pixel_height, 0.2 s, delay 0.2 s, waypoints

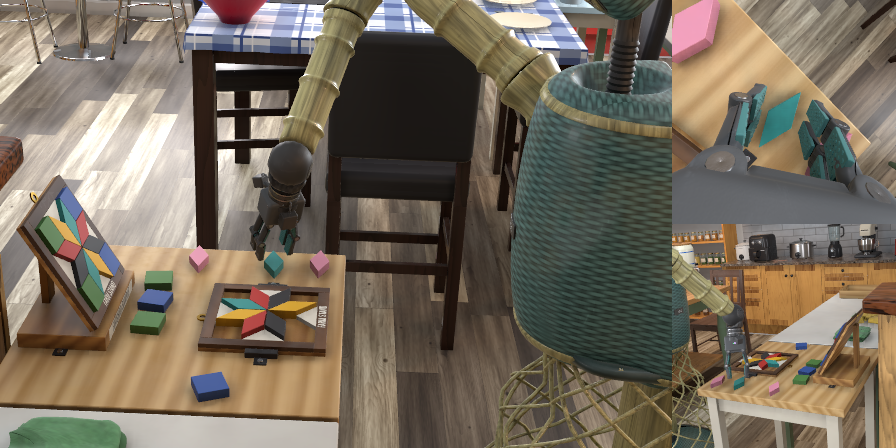R -100 968 1960, -16 93 34, 90 0 44, 53. Camera 1021, 1 42 91, 100 -3 0

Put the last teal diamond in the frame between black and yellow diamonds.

R271248039500500500500
